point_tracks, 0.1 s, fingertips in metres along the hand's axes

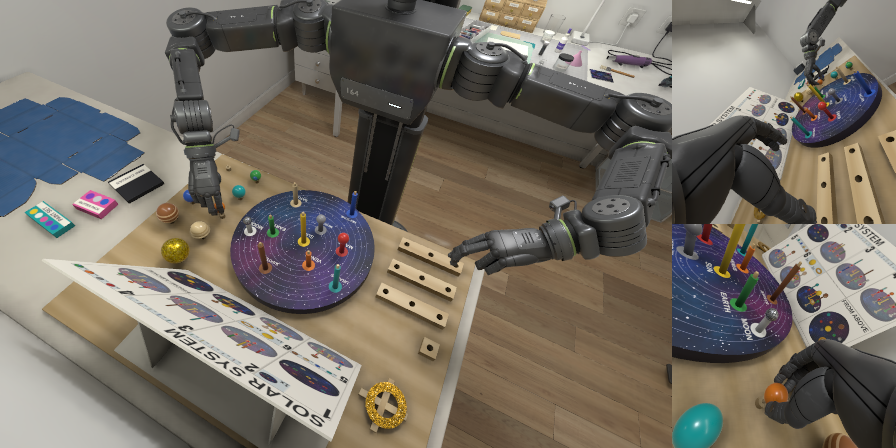R -282 -47 766, -6 61 79, 21 78 -59, 20, tips 13 23 105, 19 56 106, 4 55 105, -9 34 55, -18 33 50. L 248 69 572, -38 57 73, 92 24 30, 74, tips 13 4 104, 20 -82 105, 5 -83 105, -9 -34 56, -18 -33 49. Base. Camera 1488, 6 -61 -79
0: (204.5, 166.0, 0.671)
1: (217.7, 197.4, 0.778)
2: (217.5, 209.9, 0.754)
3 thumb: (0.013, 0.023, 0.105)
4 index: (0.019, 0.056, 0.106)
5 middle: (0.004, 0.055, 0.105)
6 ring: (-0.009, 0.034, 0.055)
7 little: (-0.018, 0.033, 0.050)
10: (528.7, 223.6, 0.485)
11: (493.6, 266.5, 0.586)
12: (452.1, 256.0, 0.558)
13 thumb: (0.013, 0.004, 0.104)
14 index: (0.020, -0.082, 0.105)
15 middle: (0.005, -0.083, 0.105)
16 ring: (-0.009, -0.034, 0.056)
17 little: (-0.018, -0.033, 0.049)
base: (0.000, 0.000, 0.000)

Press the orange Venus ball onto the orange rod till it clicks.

0: (201.3, 149.9, 0.632)
1: (215.6, 187.6, 0.734)
2: (215.5, 195.6, 0.720)
3 thumb: (0.013, 0.031, 0.103)
4 index: (0.018, 0.053, 0.105)
5 middle: (0.004, 0.050, 0.103)
7 little: (-0.018, 0.033, 0.051)
10: (528.8, 223.5, 0.485)
11: (493.7, 266.4, 0.587)
12: (452.1, 255.8, 0.558)
14 index: (0.020, -0.083, 0.106)
15 middle: (0.005, -0.084, 0.105)
16 ring: (-0.009, -0.034, 0.055)
base: (0.000, 0.000, -0.001)
